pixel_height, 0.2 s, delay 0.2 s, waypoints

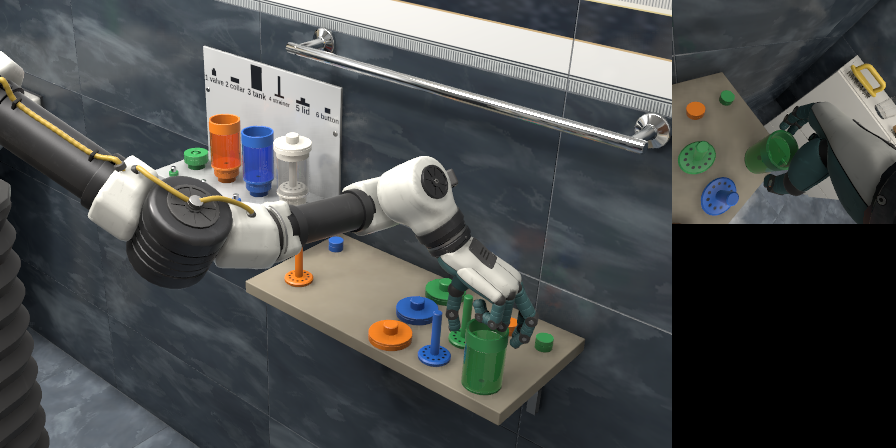R 212 672 995, 0 100 0, 94 0 -33, 68, tips 15 5 124, 24 88 125, 7 88 125, -10 40 66, -22 39 60. Base. Camera 760, 1 46 89, 100 -2 0

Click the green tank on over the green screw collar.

R485328089499500500468t500517500i500484500m500484500r500500500l500500500 B500499500
